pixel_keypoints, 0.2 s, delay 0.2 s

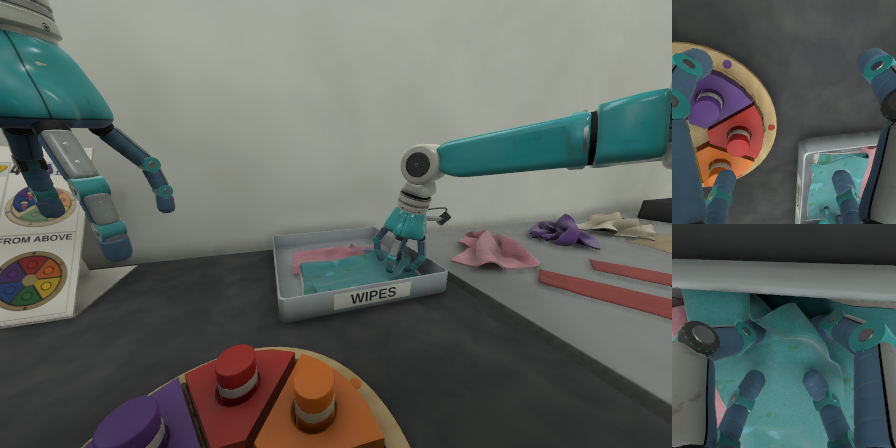R 129 82 494, -14 89 44, -49 32 -81, 42, tips 0 -26 123, 29 0 123, 0 29 123, -29 0 123. L -216 -1 188, -6 91 41, -88 -24 41, 117, tips 0 66 123, 65 0 124, 0 -65 124, -65 0 123. Base. Camera 240, 0 -96 -27

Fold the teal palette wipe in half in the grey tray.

R574481496562548487556563511t500509500i492500500m500492500r508500500 L163234500216473496280531506t500500500i500500500m500500500r500500500 B500500500
